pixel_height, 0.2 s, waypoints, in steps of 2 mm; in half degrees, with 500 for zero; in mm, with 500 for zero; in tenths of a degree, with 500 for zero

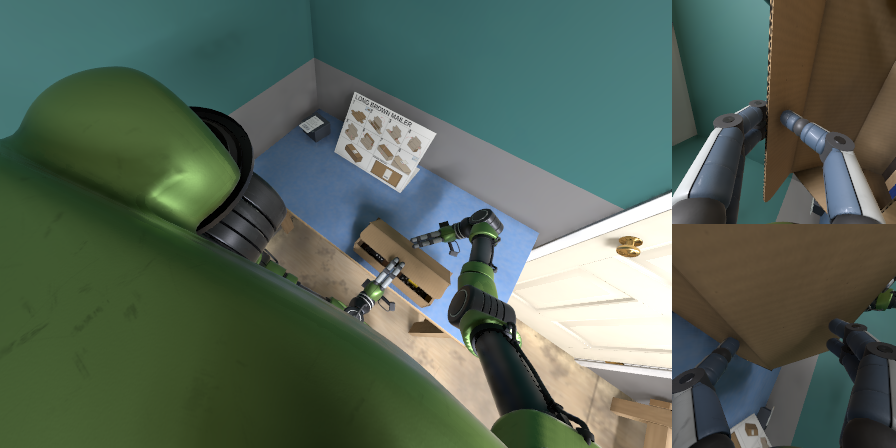R 299 794 304, -92 36 -16, -29 -90 -33, 98, tips 0 -60 145, 12 56 147, -12 56 147. L 200 712 200, 64 -39 66, 27 92 28, 0, tips 0 4 143, 12 -10 148, -12 -10 147. Base. Camera 1778, 0 90 43, 100 0 0

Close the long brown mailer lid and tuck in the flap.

R414243491501500499498t500503501i500500500m500500500 L395264519492500508500t500485492i500524486m500524487 B500500500
